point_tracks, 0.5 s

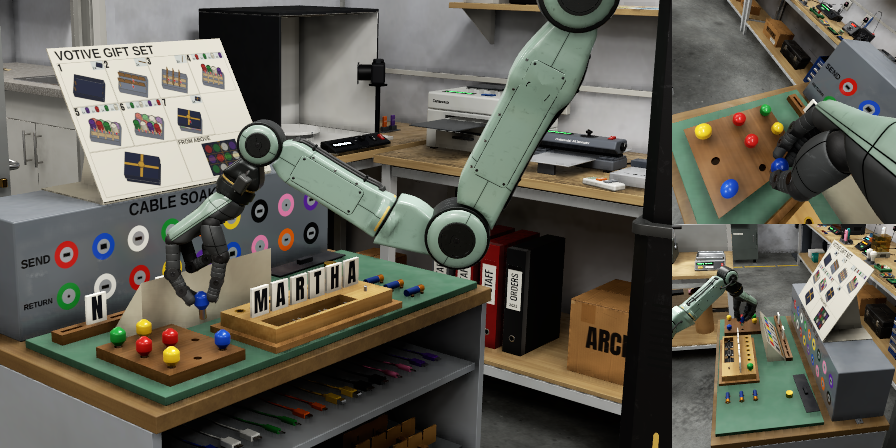R -217 111 1732, 11 99 9, -97 9 21, 16, tips 20 39 149, 30 73 150, 8 74 150, -13 50 71. Base. Camera 627, 1 -97 -24
0: (191.7, 218.2, 1.721)
1: (211.1, 290.9, 1.728)
2: (190.0, 292.6, 1.736)
3: (0.020, 0.039, 0.149)
4: (0.030, 0.073, 0.150)
5: (0.008, 0.074, 0.150)
6: (-0.013, 0.050, 0.071)
base: (0.000, 0.000, 0.000)

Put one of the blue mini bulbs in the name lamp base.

0: (238.8, 194.2, 1.799)
1: (253.4, 264.1, 1.809)
2: (241.6, 265.2, 1.812)
3: (0.020, 0.050, 0.145)
4: (0.030, 0.067, 0.148)
5: (0.008, 0.067, 0.147)
6: (-0.013, 0.052, 0.068)
